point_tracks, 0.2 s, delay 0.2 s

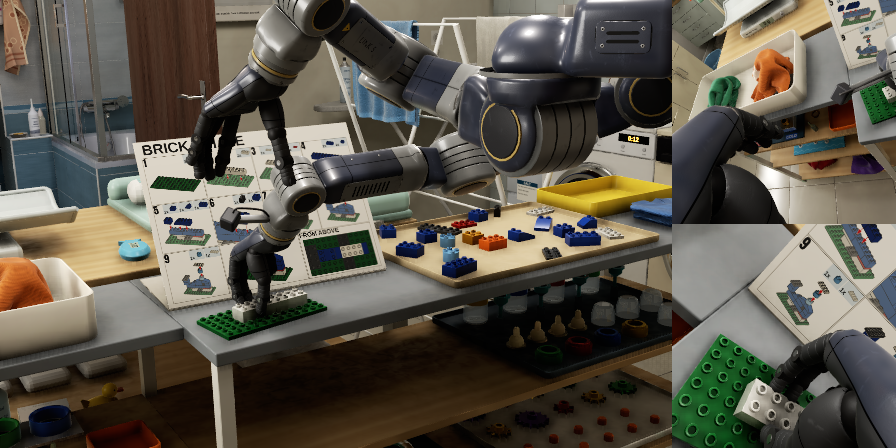R -133 126 1356, 2 97 25, -62 -18 76, 25, tips 15 26 124, 24 66 125, 6 66 125, -10 43 56, -22 42 51. L -105 -64 1038, 3 97 25, 81 12 -57, 96, tips 15 12 123, 21 -106 124, 4 -106 125, -13 -107 122, -28 -104 102. Base. Camera 487, -3 -97 -25
0: (248.5, 229.5, 1.326)
1: (259.8, 305.3, 1.338)
2: (244.3, 298.2, 1.373)
3: (0.015, 0.026, 0.124)
4: (0.024, 0.066, 0.125)
5: (0.006, 0.066, 0.125)
6: (-0.010, 0.043, 0.056)
7: (-0.022, 0.042, 0.051)
10: (244.2, 72.5, 1.009)
11: (286.6, 175.4, 1.005)
12: (215.3, 167.3, 1.071)
13: (0.015, 0.012, 0.123)
14: (0.021, -0.106, 0.124)
15: (0.004, -0.106, 0.125)
16: (-0.013, -0.107, 0.122)
17: (-0.028, -0.104, 0.102)
base: (0.000, 0.000, 0.000)

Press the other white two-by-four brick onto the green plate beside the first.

0: (248.7, 231.2, 1.327)
1: (260.5, 306.9, 1.339)
2: (244.7, 299.7, 1.374)
3: (0.015, 0.024, 0.124)
4: (0.025, 0.068, 0.125)
5: (0.007, 0.068, 0.125)
7: (-0.021, 0.041, 0.051)
10: (244.2, 72.4, 1.008)
11: (286.5, 175.3, 1.005)
12: (215.2, 167.2, 1.071)
